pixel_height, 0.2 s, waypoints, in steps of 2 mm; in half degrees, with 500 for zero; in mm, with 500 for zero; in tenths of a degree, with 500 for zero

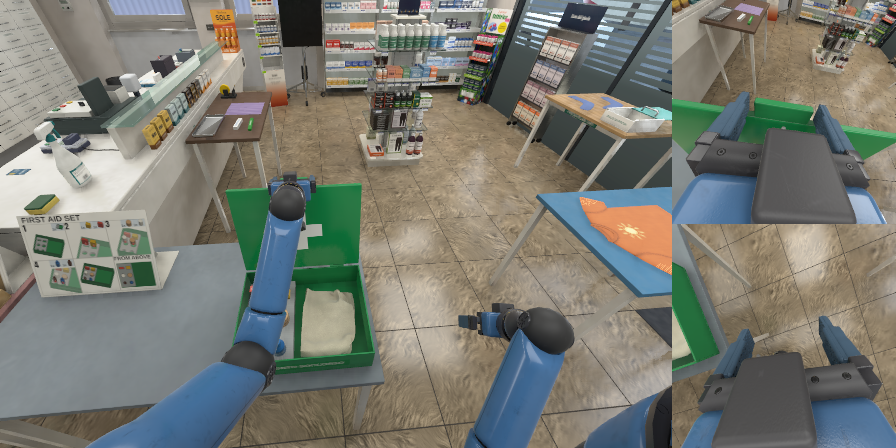R 370 644 326, 5 87 49, 100 0 -10, 94. L -122 442 654, -9 34 94, 100 0 9, 94. Base. Camera 1648, 0 68 73, 100 0 0

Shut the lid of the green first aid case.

R483322502 L293180602500500500500 B500500500
